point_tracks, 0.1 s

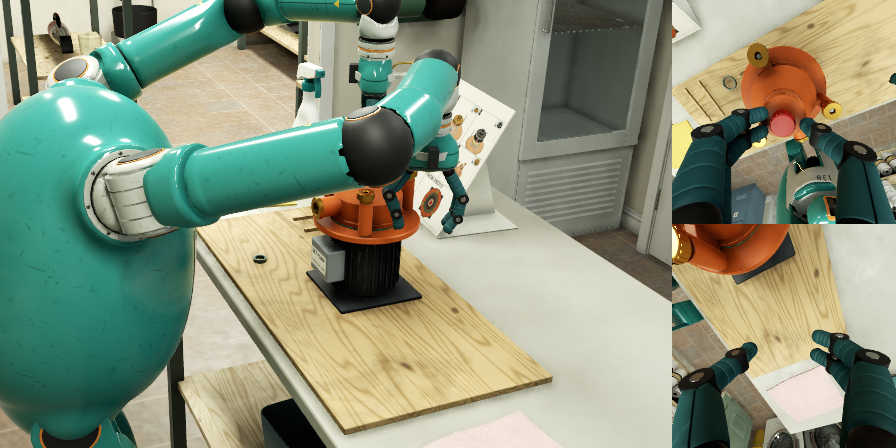R 136 -6 1438, -4 91 41, 100 1 7, 59, tips 0 -39 145, 12 38 147, -12 37 147. L 60 -140 1563, -3 91 42, -6 42 -91, 34, tips 0 26 145, 12 -25 146, -12 -25 146. Base. Camera 813, 4 -91 -42
0: (428.4, 146.7, 1.388)
1: (397.1, 219.3, 1.435)
2: (447.6, 219.6, 1.440)
3: (0.000, -0.039, 0.145)
4: (0.012, 0.038, 0.147)
5: (-0.012, 0.037, 0.147)
10: (374.0, 71.1, 1.512)
11: (369.9, 145.7, 1.538)
12: (370.7, 134.9, 1.587)
13: (0.000, 0.026, 0.145)
14: (0.012, -0.025, 0.146)
15: (-0.012, -0.025, 0.146)
base: (0.000, 0.000, 0.000)

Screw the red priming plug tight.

0: (428.7, 147.0, 1.388)
1: (397.2, 219.5, 1.435)
2: (448.0, 219.9, 1.440)
3: (0.000, -0.038, 0.145)
4: (0.012, 0.039, 0.146)
5: (-0.012, 0.038, 0.147)
10: (374.8, 71.0, 1.512)
11: (378.4, 145.3, 1.540)
12: (363.6, 135.0, 1.584)
13: (0.000, 0.026, 0.146)
14: (0.012, -0.024, 0.146)
15: (-0.012, -0.026, 0.146)
